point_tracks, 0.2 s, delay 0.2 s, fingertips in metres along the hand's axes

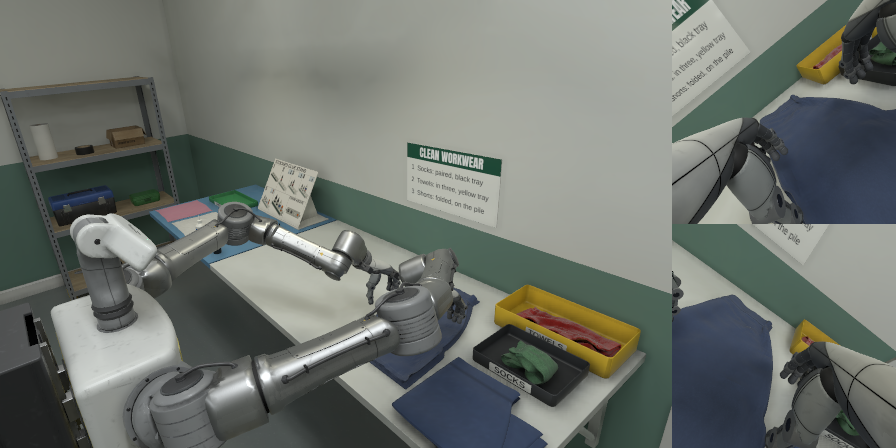R 298 278 1254, 7 92 38, 83 -27 49, 72, tips 11 7 134, 25 95 135, 7 95 135, -12 96 131. L 149 228 1397, 6 92 38, -83 26 -49, 72, tips 11 -7 134, 25 -95 136, 7 -95 136, -11 -96 131. Base. Camera 851, -6 -92 -38
0: (440.8, 284.3, 1.208)
1: (428.0, 327.0, 1.232)
2: (451.2, 314.9, 1.277)
3 thumb: (0.011, 0.007, 0.134)
4 index: (0.025, 0.095, 0.135)
5 middle: (0.007, 0.095, 0.135)
6 ring: (-0.012, 0.096, 0.131)
10: (381.2, 261.4, 1.351)
11: (370.6, 300.1, 1.374)
12: (393.2, 290.2, 1.419)
13 thumb: (0.011, -0.007, 0.134)
14 index: (0.025, -0.095, 0.136)
15 middle: (0.007, -0.095, 0.136)
16 ring: (-0.011, -0.096, 0.131)
base: (0.000, 0.000, 0.000)

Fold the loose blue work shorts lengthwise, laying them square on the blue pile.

0: (436.5, 294.3, 1.245)
1: (425.3, 335.9, 1.268)
2: (446.5, 322.5, 1.317)
3 thumb: (0.012, 0.008, 0.134)
4 index: (0.025, 0.094, 0.135)
6 ring: (-0.012, 0.095, 0.131)
10: (386.4, 269.6, 1.395)
11: (377.4, 307.3, 1.417)
12: (397.9, 296.2, 1.466)
13 thumb: (0.011, -0.006, 0.134)
14 index: (0.025, -0.094, 0.136)
15 middle: (0.007, -0.094, 0.136)
16 ring: (-0.011, -0.095, 0.131)
